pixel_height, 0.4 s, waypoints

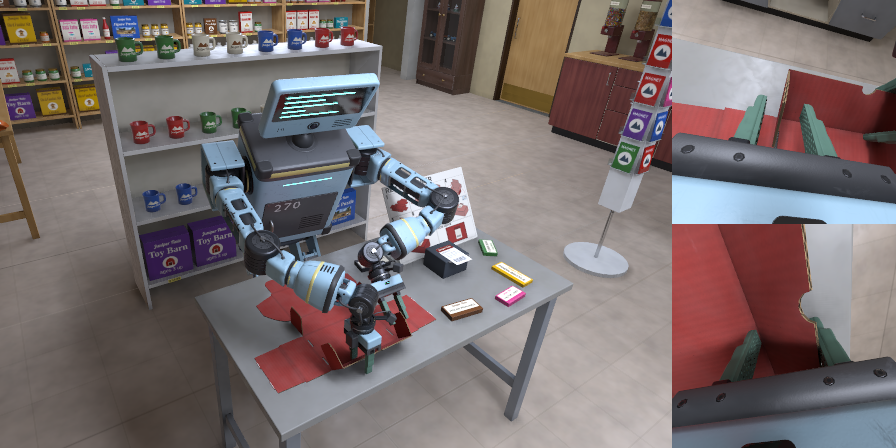R 108 997 987, 3 100 -4, 55 -5 -83, 59. L 220 940 1110, 41 65 -64, -84 -1 -54, 40. Base. Camera 1014, 2 49 87, 100 -4 0

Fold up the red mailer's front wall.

R358360012502501501476 L394310088500500500500 B500500500
